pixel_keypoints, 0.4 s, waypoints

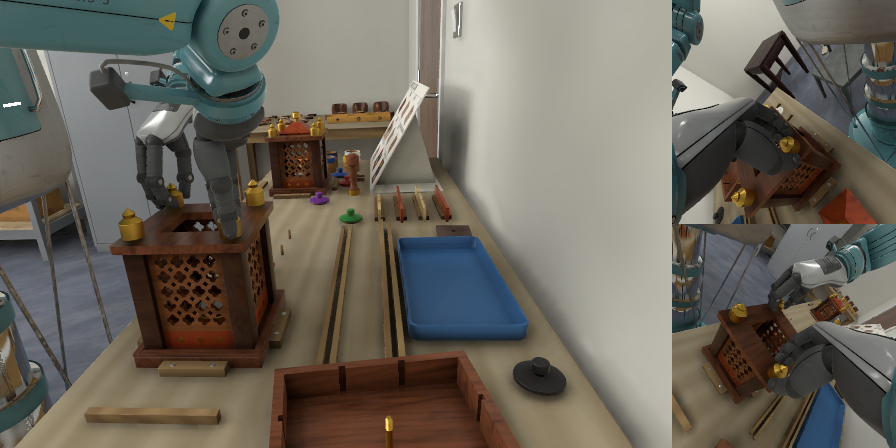R -117 -6 479, 5 94 35, -26 -32 91, 27, tips 15 26 125, 24 67 125, 6 68 126. L -218 -41 598, 6 93 35, 25 -35 90, 27, tips 15 -26 124, 24 -68 126, 6 -68 125. Base. Camera 1153, -5 -94 -34

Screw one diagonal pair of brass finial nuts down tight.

R375320501407496512378483490t500500500i501499500m500499500 L320318497337448494337460502t500500500i500500500m501500500 B500500500
